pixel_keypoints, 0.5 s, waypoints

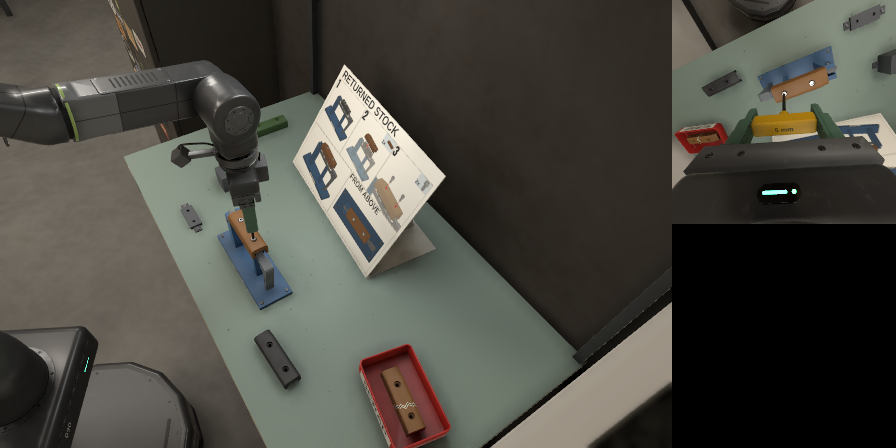R -163 -28 824, -2 63 78, -28 -75 60, 75. Base. Camera 865, 2 -63 -78

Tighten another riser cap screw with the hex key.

R403409507416505510409455503 B500500500
